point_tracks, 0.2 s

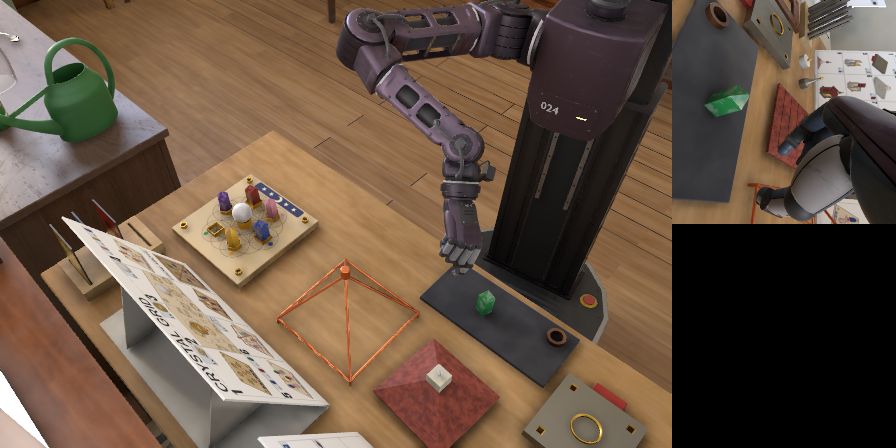R 199 66 975, -31 73 61, 31 68 -66, 20, tips 12 16 104, 13 62 105, 5 37 62, -8 34 55, -18 32 50. Base. Camera 881, -5 -67 -75
0: (481.3, 209.3, 0.902)
1: (444.1, 252.4, 0.989)
2: (454.6, 269.2, 0.962)
3: (0.012, 0.016, 0.104)
4: (0.013, 0.062, 0.105)
5: (0.005, 0.037, 0.062)
6: (-0.008, 0.034, 0.055)
7: (-0.018, 0.032, 0.050)
base: (0.000, 0.000, 0.000)

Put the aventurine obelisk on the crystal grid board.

0: (513.9, 221.8, 0.888)
1: (471.6, 265.9, 0.970)
2: (485.0, 283.0, 0.944)
4: (0.013, 0.063, 0.105)
5: (0.006, 0.037, 0.062)
7: (-0.017, 0.032, 0.050)
